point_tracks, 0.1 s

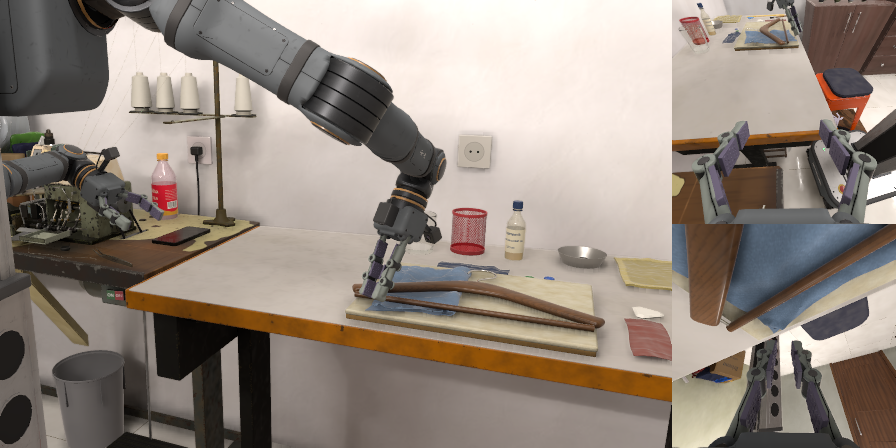R 66 107 1018, -37 92 -11, 59 14 -80, 20. L -409 -10 1282, 80 55 -24, -41 21 -89, 90. Camera 408, 1 -97 -24
0: (399.5, 220.9, 1.032)
1: (366.7, 284.1, 1.034)
2: (381.8, 289.3, 1.002)
10: (101.9, 188.2, 1.311)
11: (123.4, 224.0, 1.233)
12: (159.4, 213.4, 1.331)

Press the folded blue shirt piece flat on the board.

0: (399.0, 230.6, 1.026)
1: (365.8, 293.6, 1.033)
2: (381.1, 300.1, 1.002)
